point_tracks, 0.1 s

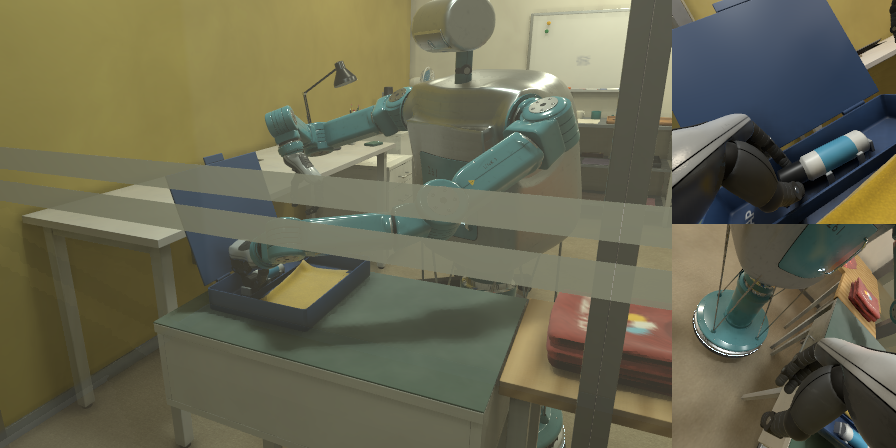R -86 -48 1383, -21 90 38, 82 37 -42, 36, tips 15 21 124, 21 71 125, 4 72 125. L -180 113 1106, -7 71 70, 82 43 -36, 10, tips 15 -28 124, 15 -62 125, 6 -45 63. Base. Camera 471, -2 -95 -30
0: (311.3, 161.3, 1.337)
1: (293.9, 200.9, 1.395)
2: (310.9, 208.5, 1.371)
3: (0.015, 0.021, 0.124)
4: (0.021, 0.071, 0.125)
5: (0.004, 0.072, 0.125)
10: (246.4, 237.4, 1.023)
11: (254.7, 280.7, 1.101)
12: (243.5, 273.9, 1.112)
13: (0.015, -0.028, 0.124)
14: (0.015, -0.062, 0.125)
15: (0.006, -0.045, 0.063)
base: (0.000, 0.000, 0.000)

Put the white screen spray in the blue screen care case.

0: (311.3, 161.3, 1.338)
1: (293.9, 200.9, 1.395)
2: (310.8, 208.5, 1.371)
3: (0.015, 0.020, 0.125)
5: (0.004, 0.073, 0.125)
10: (246.7, 236.9, 1.022)
11: (253.0, 279.2, 1.102)
12: (245.7, 274.7, 1.109)
13: (0.016, -0.036, 0.122)
14: (0.016, -0.055, 0.123)
